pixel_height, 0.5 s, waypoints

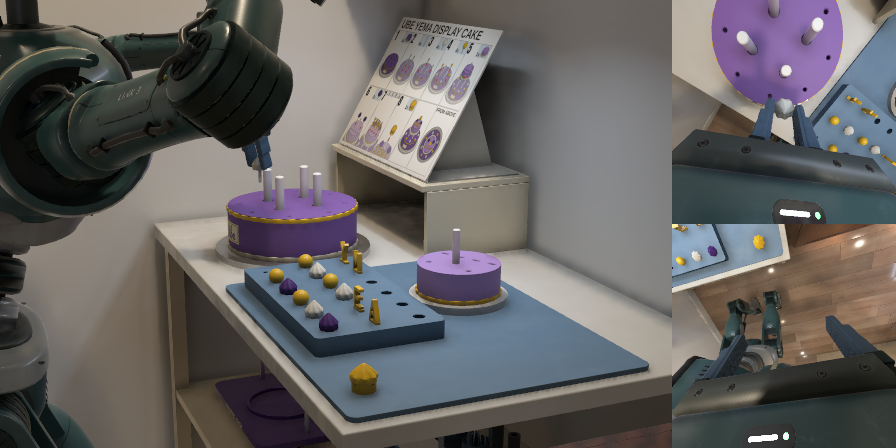R -102 182 1153, 0 100 0, 36 0 -93, 110. L -139 367 1833, 18 97 18, 69 1 -72, 26. Base. Camera 557, 0 26 97, 100 1 0

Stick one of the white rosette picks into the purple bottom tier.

R243116375 L255138208500500500475
